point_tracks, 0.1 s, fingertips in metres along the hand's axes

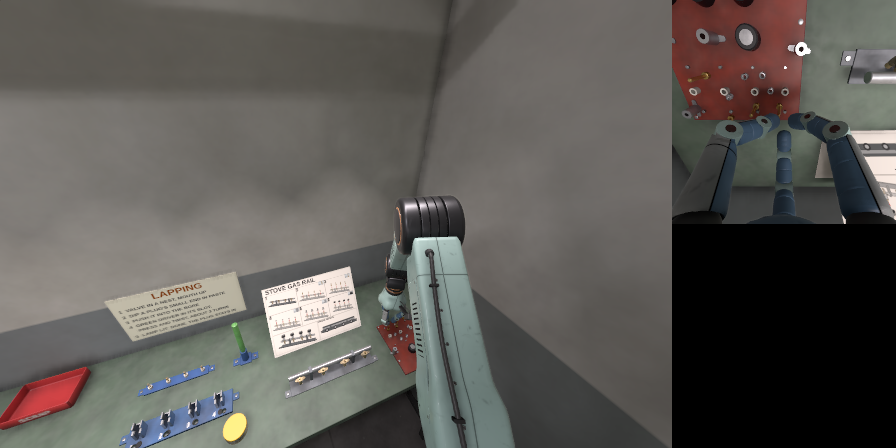R 198 355 836, 0 87 48, -99 -7 13, 13, tips 0 -14 146, 12 7 146, -12 7 146. Base. Camera 800, 0 -87 -49
0: (391.9, 294.9, 0.778)
1: (392.5, 318.5, 0.834)
2: (383.6, 317.4, 0.838)
3 thumb: (0.000, -0.014, 0.146)
4 index: (0.012, 0.007, 0.146)
5 middle: (-0.012, 0.007, 0.146)
base: (0.000, 0.000, 0.000)

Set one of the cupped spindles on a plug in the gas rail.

0: (393.0, 295.5, 0.787)
1: (393.4, 318.6, 0.844)
2: (384.7, 317.5, 0.848)
